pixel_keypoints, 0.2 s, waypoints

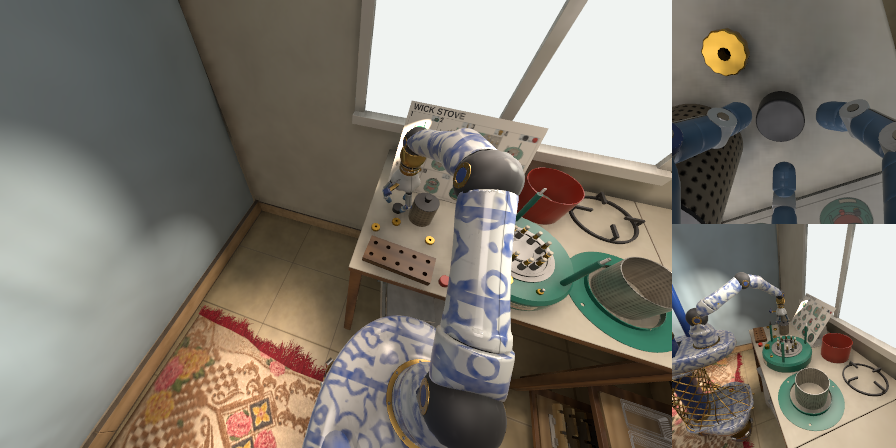R 223 -78 889, 1 58 81, -20 -80 57, 51, tips 0 -33 146, 29 17 147, -29 17 147. Base. Camera 1520, 0 -58 -81

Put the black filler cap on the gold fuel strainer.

R569432508566482504558456510i500500500m500499500
